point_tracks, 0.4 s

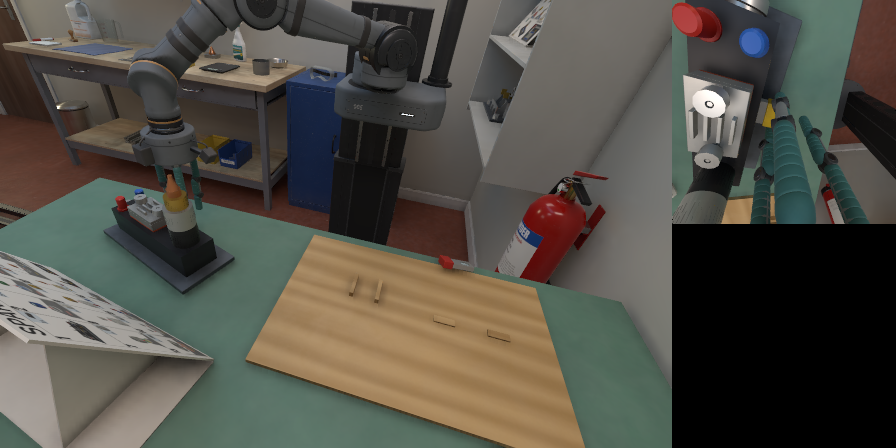R -358 -35 759, -8 80 60, -43 -57 70, 47. Base. Camera 507, 8 -80 -60
0: (175.3, 163.0, 0.687)
1: (187.9, 216.1, 0.736)
2: (185.0, 201.3, 0.782)
base: (0.000, 0.000, 0.000)

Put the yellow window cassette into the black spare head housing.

0: (170.6, 164.8, 0.680)
1: (183.3, 217.7, 0.730)
2: (180.9, 204.0, 0.773)
